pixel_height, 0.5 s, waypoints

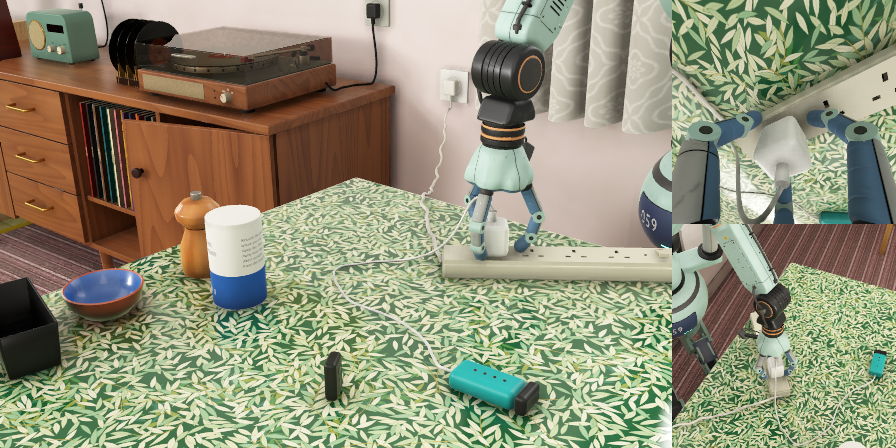R 215 465 1039, -3 100 0, 41 1 -91, 59, tips 0 -37 147, 32 19 146, -33 19 147. Camera 511, -1 38 92, 100 3 0

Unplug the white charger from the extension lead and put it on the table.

R493241046500500500451t500527491i471483488m529483487
